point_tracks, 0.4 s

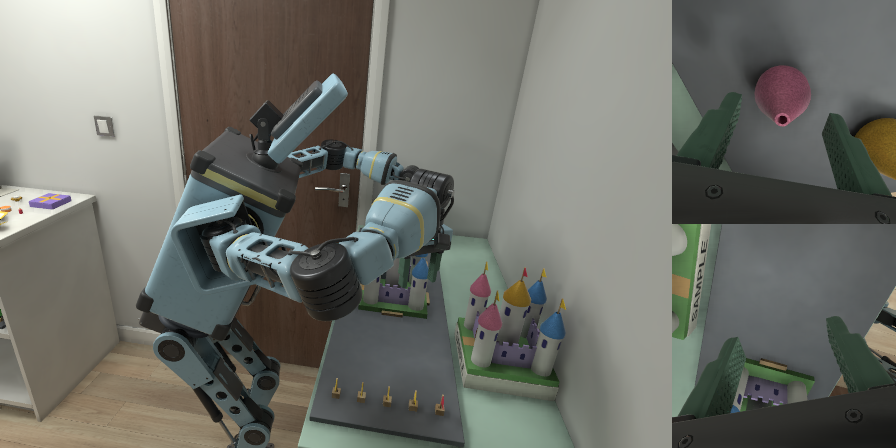R 180 119 903, -5 91 41, -92 12 -37, 64. L 264 13 1602, -5 91 40, -62 29 -73, 64. Base. Camera 1570, 5 -92 -40
0: (424.2, 227.8, 0.854)
1: (432.7, 274.3, 0.919)
2: (400.3, 280.6, 0.887)
10: (406.6, 197.5, 1.554)
11: (397.3, 229.6, 1.571)
12: (408.0, 223.3, 1.632)
base: (0.000, 0.000, 0.000)

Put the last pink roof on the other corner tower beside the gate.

0: (424.2, 227.8, 0.854)
1: (432.7, 274.3, 0.919)
2: (400.2, 280.6, 0.887)
10: (405.0, 207.7, 1.570)
11: (396.6, 239.1, 1.591)
12: (406.2, 233.1, 1.646)
